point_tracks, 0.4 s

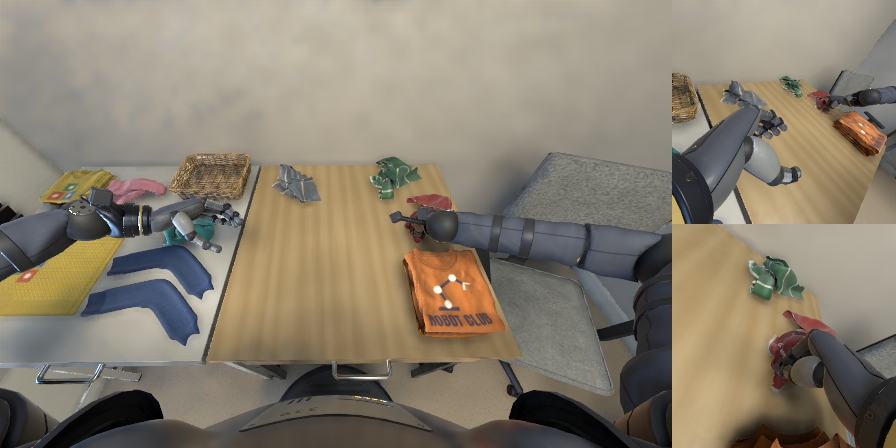R 250 30 724, 1 57 82, 26 -80 55, 0, tips 14 48 124, 22 51 126, 5 47 126, -13 47 122, -28 49 109. L -240 20 511, 77 57 29, -33 75 -58, 62, tips 15 -8 124, 21 -85 125, 4 -85 125, -12 -86 122, -28 -88 109. Base. Head 0 52. Camera 1408, 0 -62 -79
0: (427.4, 208.5, 0.625)
1: (415.1, 235.1, 0.719)
2: (415.5, 229.9, 0.729)
3: (0.014, 0.048, 0.124)
4: (0.022, 0.051, 0.126)
5: (0.005, 0.047, 0.126)
6: (-0.013, 0.047, 0.122)
7: (-0.028, 0.049, 0.109)
10: (172.6, 199.5, 0.477)
11: (214.0, 247.2, 0.487)
12: (236.6, 218.3, 0.535)
13: (0.015, -0.008, 0.124)
14: (0.021, -0.085, 0.125)
15: (0.004, -0.085, 0.125)
16: (-0.012, -0.086, 0.122)
17: (-0.028, -0.088, 0.109)
base: (0.000, 0.000, 0.000)
head: (0.001, 0.909)

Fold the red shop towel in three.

0: (427.8, 208.3, 0.620)
1: (415.2, 238.2, 0.708)
2: (416.3, 225.6, 0.732)
3: (0.016, 0.028, 0.124)
4: (0.022, 0.071, 0.125)
5: (0.004, 0.072, 0.126)
6: (-0.013, 0.067, 0.122)
7: (-0.027, 0.072, 0.109)
10: (172.9, 199.4, 0.477)
11: (214.2, 247.0, 0.488)
12: (236.8, 218.2, 0.536)
15: (0.004, -0.086, 0.125)
head: (-0.001, 0.908)
